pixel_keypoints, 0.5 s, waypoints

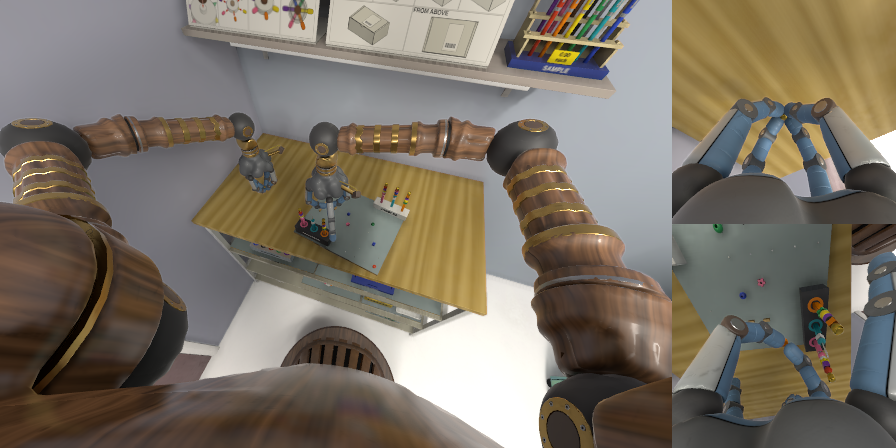R -29 -62 805, -1 54 84, -99 12 -8, 6, tips 0 -12 163, 132 0 169, 0 13 164, -132 0 168. L -304 -160 954, -1 54 84, 97 19 -12, 8, tips 0 13 177, 13 0 178, 0 -14 178, -14 0 178. Base. Camera 1618, 0 -54 -84

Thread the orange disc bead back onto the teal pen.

R470440422477476432472477432t500503498i501500500m500496497r500500500 L420411500430443501426442500t499495497i495500497m500505497r504499498 B500501500
